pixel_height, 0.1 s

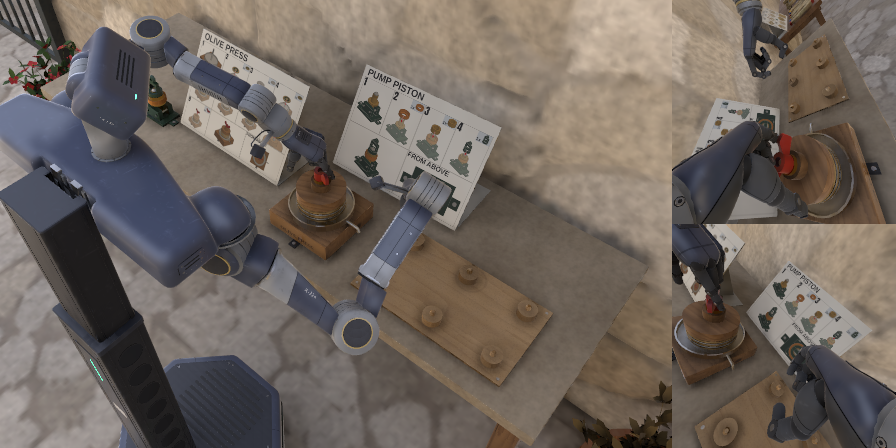R 155 1114 976, -17 98 4, 19 0 98, 28, tips 16 17 106, 16 77 108, 6 44 74, -10 40 66, -22 39 59. L -60 1123 1124, 4 98 17, -97 0 25, 64, tips 15 7 125, 14 -101 125, 6 -43 74, -10 -40 66, -21 -40 59. Base. Camera 1315, 0 76 65, 100 0 0

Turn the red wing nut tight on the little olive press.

R401213201500500500501t499500500i500499500m500500500r500500500l500500500 L300174191500500500499t500499500i501499500m500500499r500500499l500500500 B500500500
